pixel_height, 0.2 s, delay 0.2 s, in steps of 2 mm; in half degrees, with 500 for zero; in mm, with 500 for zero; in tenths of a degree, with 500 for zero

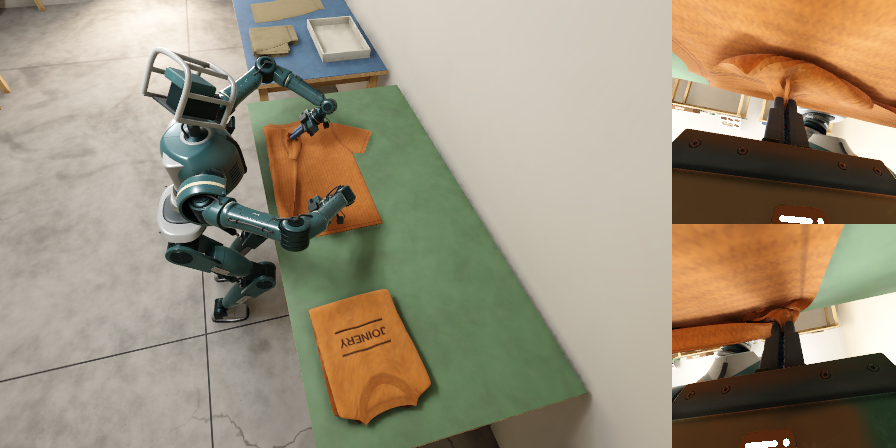R -101 1104 827, -80 55 -21, 26 0 -97, 4. L -151 1093 1309, -75 64 -18, 24 1 -97, 4. Base. Camera 1943, 3 80 60, 100 -3 0

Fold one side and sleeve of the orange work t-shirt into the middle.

R297223421500500499498 L291134430500500498498 B500500500
